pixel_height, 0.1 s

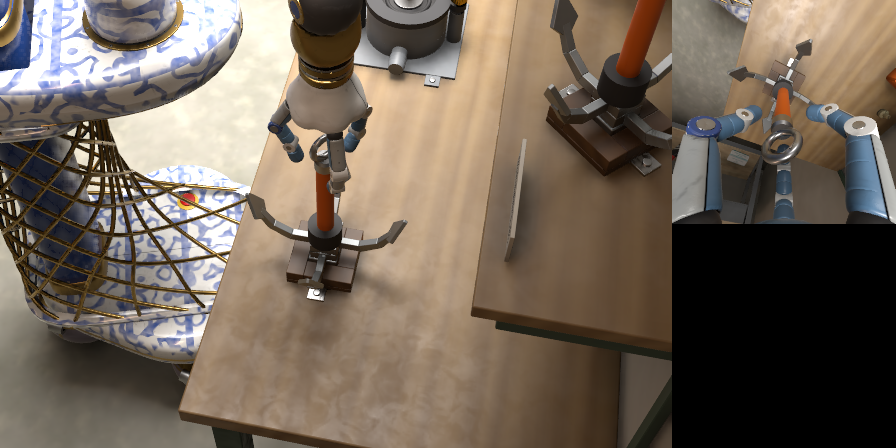R -10 905 745, 0 100 -1, 96 0 -27, 58, tips 0 -37 147, 32 19 147, -32 18 147. Base. Camera 1127, 0 81 58, 100 0 0

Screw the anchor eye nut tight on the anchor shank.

R326158222500500500501t500500500i500500500m500500500 B500500500
